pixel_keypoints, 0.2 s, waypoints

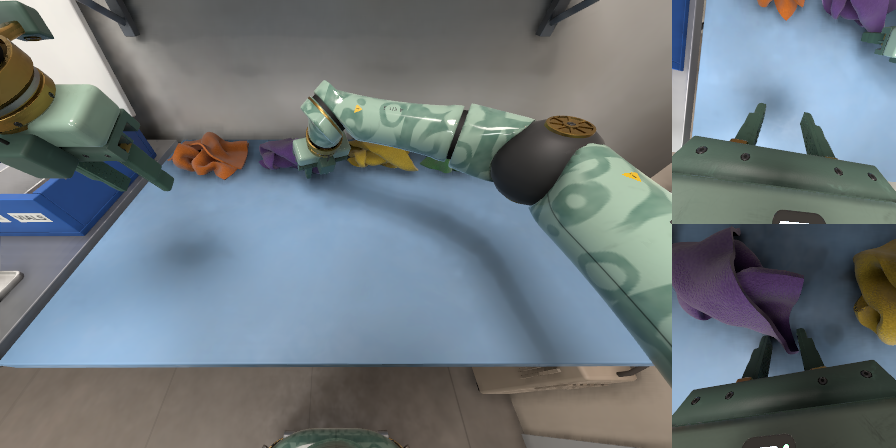R -48 -134 565, -18 22 96, 93 -29 24, 36. L -257 -57 294, 1 34 94, 100 0 -1, 50. Base. Head 0 50. Camera 1165, 0 -64 -77

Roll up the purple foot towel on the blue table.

R486381501472423503488417499 L182319501 B500500500
